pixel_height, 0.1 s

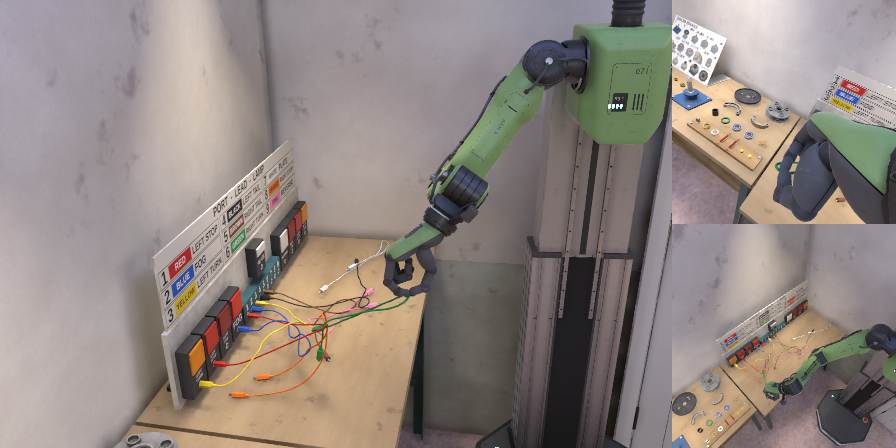R 106 555 966, -1 96 -27, -100 0 5, 0, tips 17 37 106, 19 50 108, 7 45 63, -10 44 55. Base. Camera 877, -2 39 92, 100 4 0

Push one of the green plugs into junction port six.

R407296324t501507496i502491494m500500500r500500500 B500500500
